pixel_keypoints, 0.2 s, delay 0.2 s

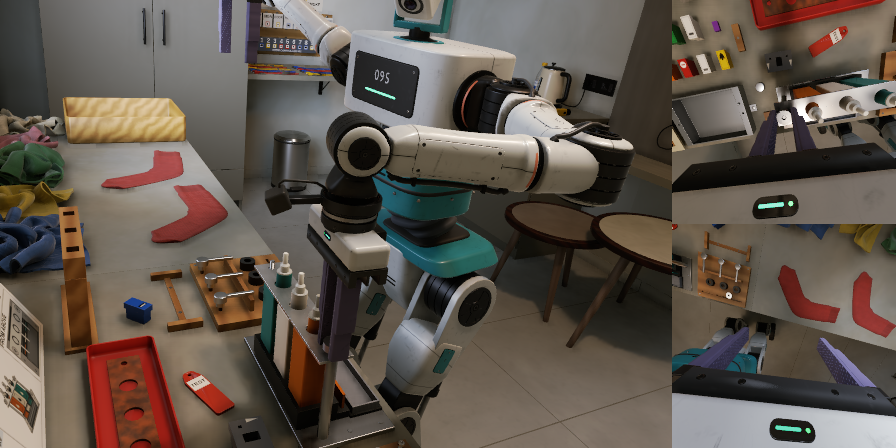R -213 -372 1217, -10 91 40, -53 -39 75, 128. L -3 150 710, -10 91 40, -39 -41 83, 25. Base. Camera 1362, 10 -91 -40

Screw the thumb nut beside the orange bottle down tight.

R403155500 L507549500488656507505695493 B500500500
